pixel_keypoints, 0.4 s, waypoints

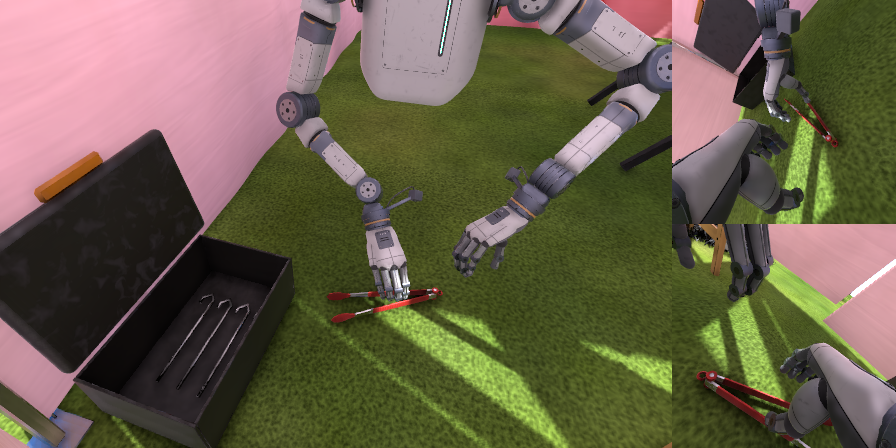R 140 138 873, 17 84 52, 15 50 -85, 58, tips 15 11 124, 21 83 125, 4 83 126, -13 83 121, -28 85 110. L 303 86 810, 1 89 45, 100 -5 8, 57, tips 15 -10 124, 21 -83 125, 4 -83 126, -12 -83 122, -28 -85 109. Camera 760, 1 -74 -67

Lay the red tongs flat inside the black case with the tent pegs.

R565545493562575512573617517t500500501i500501500m500500499r500500501l500500500 L650483500656557500623560500t500500500i500500500m500500500r500500500l500500500
